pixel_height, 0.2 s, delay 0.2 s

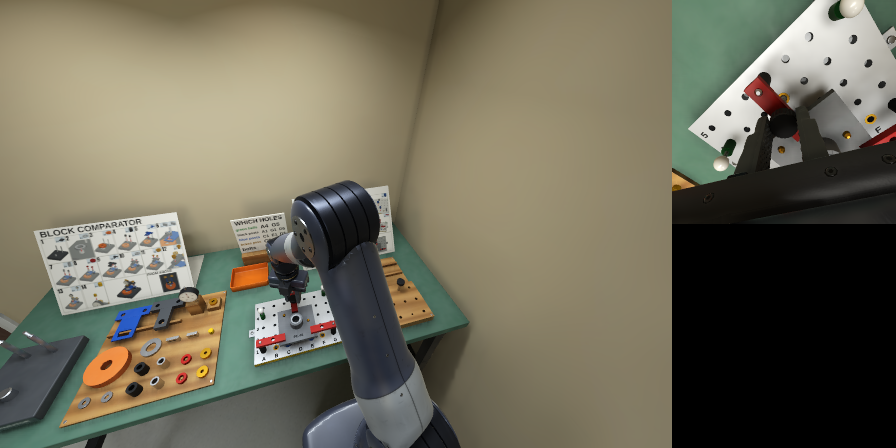R -140 641 430, 1 100 0, 98 -1 -18, 27. Base. Camera 706, 0 61 79, 100 0 0

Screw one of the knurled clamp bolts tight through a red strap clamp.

R292297064500612501474 B500500500
